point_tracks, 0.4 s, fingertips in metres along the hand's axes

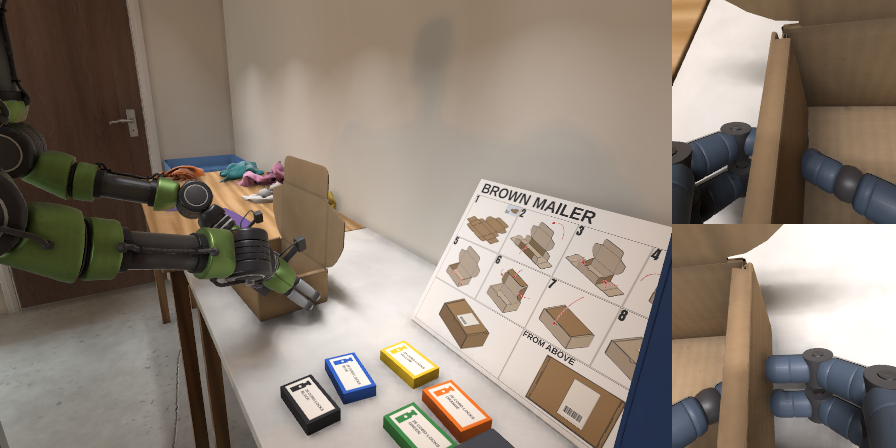R -48 155 848, 59 56 59, 54 27 -80, 5, tips 0 -24 131, 12 -2 128, -12 -3 127. L -177 93 1049, 46 49 74, 53 52 -67, 3, tips 0 17 127, 12 -6 131, -12 -2 129. Base. Camera 1222, -1 -95 -32
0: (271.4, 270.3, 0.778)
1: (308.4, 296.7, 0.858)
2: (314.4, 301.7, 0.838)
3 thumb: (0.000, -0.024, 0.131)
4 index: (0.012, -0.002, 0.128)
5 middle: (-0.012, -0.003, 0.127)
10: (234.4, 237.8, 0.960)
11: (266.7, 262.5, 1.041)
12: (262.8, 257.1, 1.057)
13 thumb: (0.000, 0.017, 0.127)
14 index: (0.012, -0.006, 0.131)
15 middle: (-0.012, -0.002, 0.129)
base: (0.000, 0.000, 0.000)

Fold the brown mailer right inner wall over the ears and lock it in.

0: (266.0, 272.7, 0.793)
1: (306.7, 302.1, 0.860)
2: (311.3, 304.9, 0.843)
3 thumb: (0.000, -0.018, 0.128)
4 index: (0.012, -0.009, 0.123)
5 middle: (-0.012, -0.009, 0.123)
10: (232.2, 242.8, 0.962)
11: (265.2, 266.3, 1.044)
12: (262.0, 261.6, 1.057)
13 thumb: (0.000, 0.003, 0.118)
14 index: (0.012, 0.009, 0.122)
15 middle: (-0.012, 0.010, 0.122)
